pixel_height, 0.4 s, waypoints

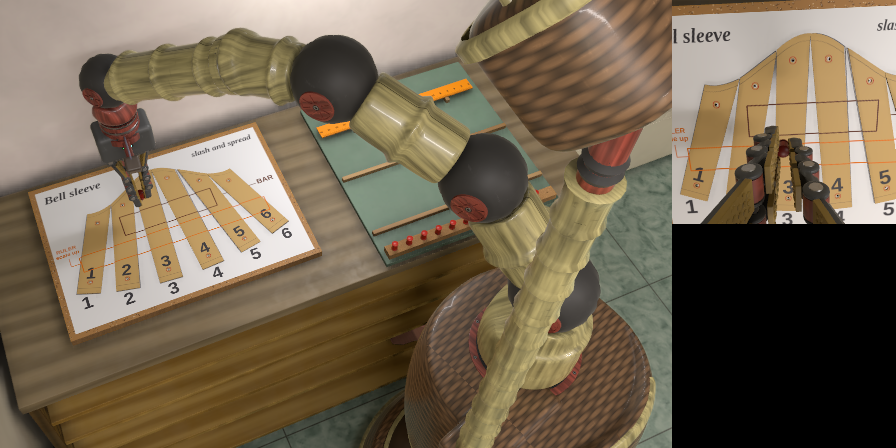R -325 1176 883, 1 100 0, 91 -1 41, 8. Base. Camera 1291, 2 82 57, 100 -3 0

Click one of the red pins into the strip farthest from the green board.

R096201086500500501492 B500500500
